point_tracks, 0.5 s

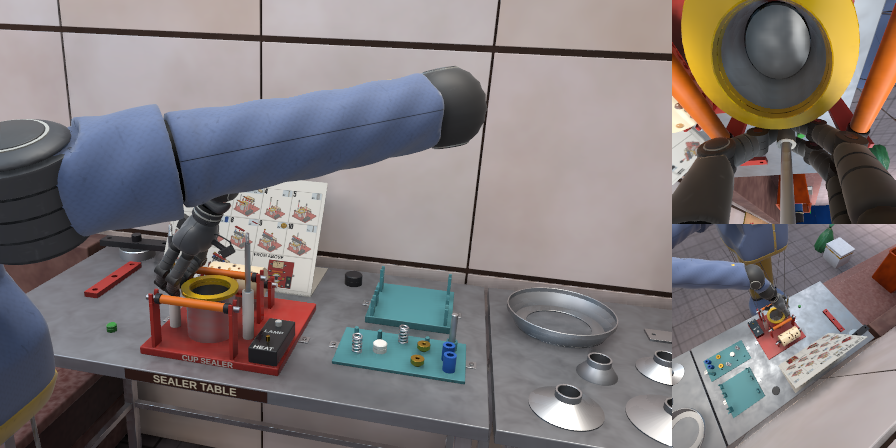R -344 128 1260, -45 79 42, -39 25 -89, 11, tips 0 -17 176, 15 16 177, -15 17 178. Base. Camera 659, 4 -95 -32
0: (194.7, 238.9, 1.210)
1: (179.7, 279.9, 1.274)
2: (170.6, 284.8, 1.246)
3: (0.000, -0.017, 0.176)
4: (0.015, 0.016, 0.177)
5: (-0.015, 0.017, 0.178)
base: (0.000, 0.000, 0.000)

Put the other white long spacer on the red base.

0: (195.0, 240.3, 1.211)
1: (179.8, 281.3, 1.274)
2: (171.2, 285.9, 1.248)
3: (0.000, -0.018, 0.176)
4: (0.015, 0.017, 0.177)
5: (-0.015, 0.018, 0.178)
